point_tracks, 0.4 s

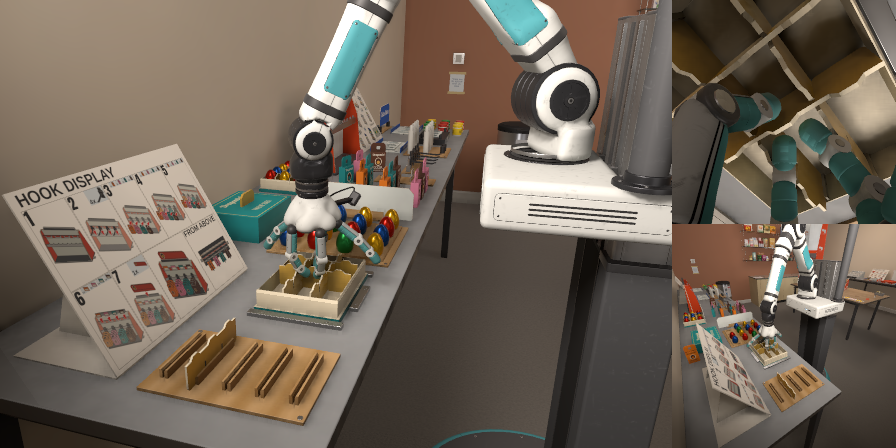R -42 82 1034, 1 92 40, -31 38 -87, 21, tips 0 -18 147, 112 -36 129, 12 15 148, -11 15 147, -112 -36 129. Base. Camera 467, 1 -95 -32
0: (311.6, 207.4, 0.987)
1: (316.9, 260.8, 1.052)
2: (309.7, 270.3, 1.017)
3: (0.000, -0.018, 0.147)
4: (0.112, -0.036, 0.129)
5: (0.012, 0.015, 0.148)
6: (-0.011, 0.015, 0.147)
7: (-0.112, -0.036, 0.129)
base: (0.000, 0.000, 0.000)

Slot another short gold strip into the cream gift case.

0: (310.6, 200.9, 0.980)
1: (316.9, 254.1, 1.049)
2: (308.4, 264.9, 1.009)
3: (0.000, -0.017, 0.147)
4: (0.111, -0.036, 0.129)
5: (0.018, 0.013, 0.146)
6: (-0.021, 0.011, 0.147)
7: (-0.111, -0.036, 0.129)
